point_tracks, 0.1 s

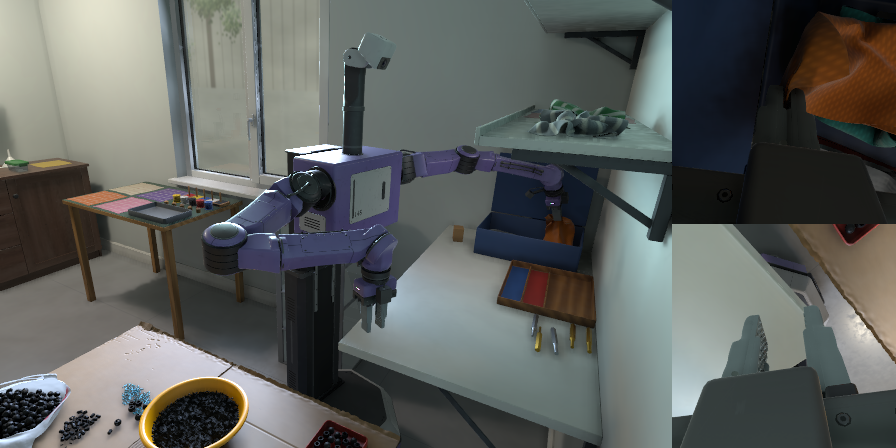R 91 244 1001, -2 95 32, -87 15 -48, 30. L 904 -30 1664, 40 75 52, -48 66 -58, 3. Base. Camera 651, 2 -94 -33
0: (374.4, 278.4, 0.962)
1: (380.4, 319.9, 1.013)
2: (363.6, 325.3, 0.989)
10: (553.1, 192.3, 1.602)
11: (556.3, 217.5, 1.657)
12: (557.2, 213.8, 1.671)
base: (0.000, 0.000, 0.000)

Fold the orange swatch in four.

0: (374.3, 278.4, 0.962)
1: (380.3, 319.9, 1.013)
2: (363.5, 325.3, 0.989)
10: (552.4, 195.8, 1.599)
11: (555.4, 221.3, 1.653)
12: (556.4, 217.3, 1.668)
